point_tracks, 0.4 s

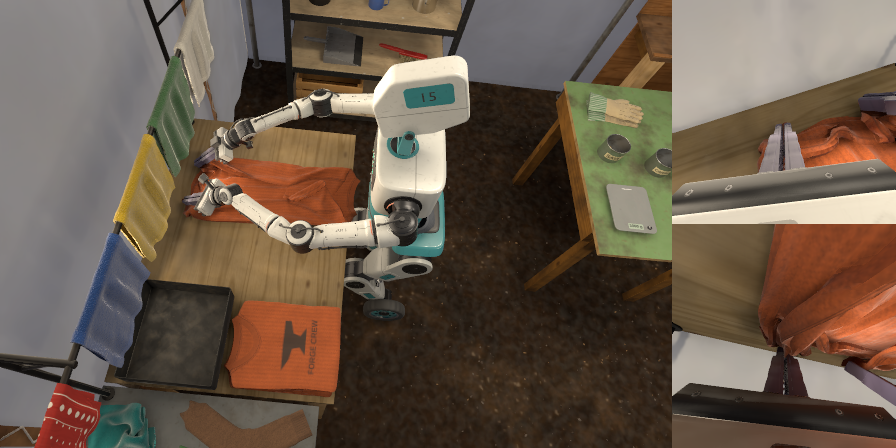R -530 -236 1729, -80 39 46, 18 88 -44, 3. L -549 -87 1660, -77 5 63, 31 -84 44, 4. Base. Camera 2304, 6 -45 -89
0: (218.5, 147.2, 1.673)
1: (197.3, 159.4, 1.734)
2: (197.6, 164.3, 1.724)
10: (205.8, 196.7, 1.584)
11: (188.1, 196.9, 1.665)
12: (185.1, 202.2, 1.654)
base: (0.000, 0.000, 0.000)

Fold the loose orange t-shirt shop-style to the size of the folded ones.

0: (217.5, 141.0, 1.664)
1: (196.7, 154.1, 1.725)
2: (197.0, 158.7, 1.716)
10: (204.5, 197.0, 1.567)
11: (187.5, 197.1, 1.651)
12: (184.2, 202.8, 1.640)
